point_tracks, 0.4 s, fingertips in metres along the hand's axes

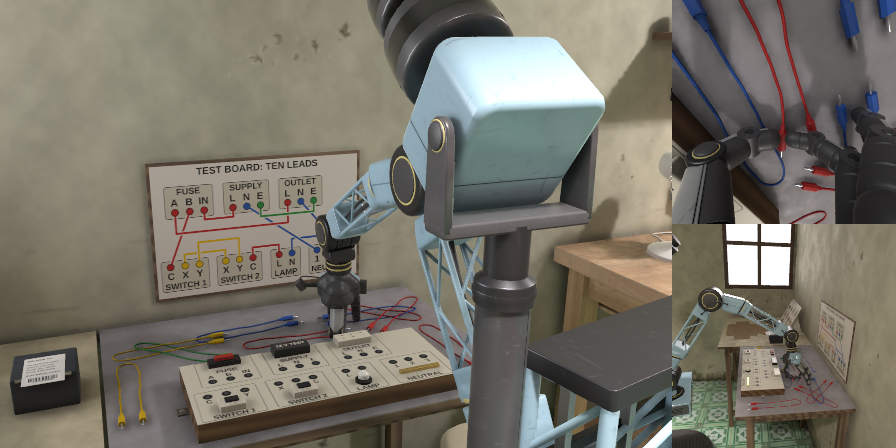R 9 268 1586, 2 92 39, 13 -39 91, 4, tips 0 -17 158, 30 96 176, 0 11 160, -30 98 175. Camera 1519, 0 -96 -27
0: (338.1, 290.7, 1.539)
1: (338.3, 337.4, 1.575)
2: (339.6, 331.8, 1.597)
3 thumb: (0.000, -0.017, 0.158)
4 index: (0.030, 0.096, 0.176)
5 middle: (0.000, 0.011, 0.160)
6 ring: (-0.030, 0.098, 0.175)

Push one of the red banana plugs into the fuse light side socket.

0: (338.5, 278.1, 1.529)
1: (337.7, 324.9, 1.567)
2: (339.0, 320.5, 1.585)
3 thumb: (0.000, -0.008, 0.153)
4 index: (0.030, 0.095, 0.176)
5 middle: (0.000, -0.004, 0.151)
6 ring: (-0.030, 0.095, 0.176)
